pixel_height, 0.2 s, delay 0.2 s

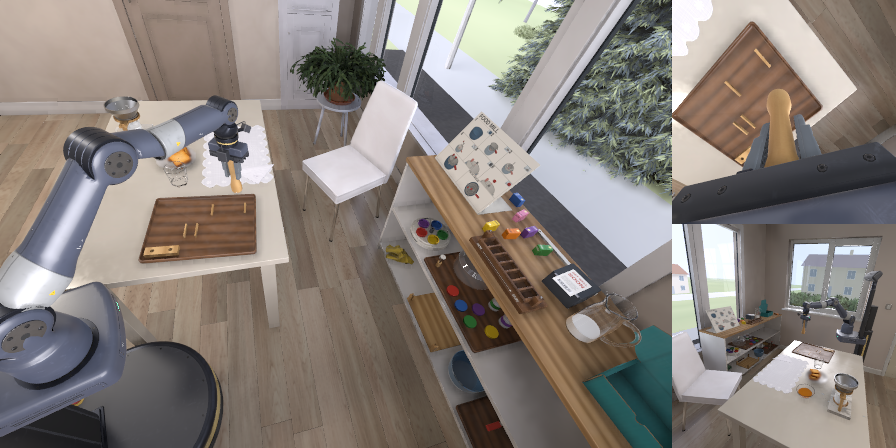R -276 673 791, 0 100 -4, 97 -1 -24, 28. Base. Camera 942, 8 74 66, 99 -11 0

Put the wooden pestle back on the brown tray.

R238191179494500499487 B500500500
